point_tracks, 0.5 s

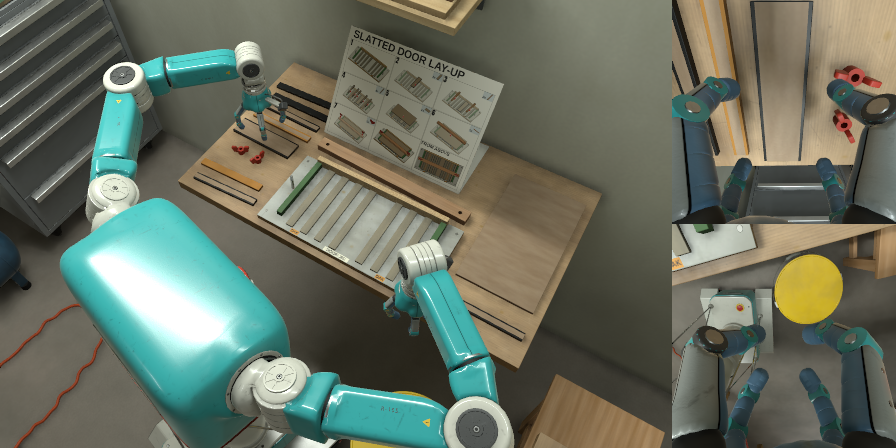R 154 185 1150, 3 55 83, -2 83 -55, 46, tips 0 -29 123, 29 0 123, 0 29 123, -29 0 123. L -203 -278 1545, 3 54 84, 19 82 -54, 93, tips 0 53 123, 54 0 123, 0 -54 123, -54 0 123. Base. Camera 2005, -3 -55 -84
0: (415.9, 286.6, 1.051)
1: (409.8, 299.1, 1.169)
2: (411.4, 328.8, 1.132)
3: (0.000, -0.029, 0.123)
4: (0.029, 0.000, 0.123)
5: (0.000, 0.029, 0.123)
6: (-0.029, 0.000, 0.123)
10: (254.2, 88.7, 1.444)
11: (263.3, 136.6, 1.514)
12: (258.3, 106.5, 1.575)
13: (0.000, 0.053, 0.123)
14: (0.054, 0.000, 0.123)
15: (0.000, -0.054, 0.123)
16: (-0.054, 0.000, 0.123)
base: (0.000, 0.000, 0.000)

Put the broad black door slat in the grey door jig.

0: (415.9, 286.7, 1.051)
1: (409.7, 299.1, 1.169)
2: (411.4, 328.9, 1.132)
3: (0.000, -0.030, 0.123)
10: (255.4, 93.4, 1.459)
11: (264.5, 140.6, 1.529)
12: (259.4, 110.7, 1.590)
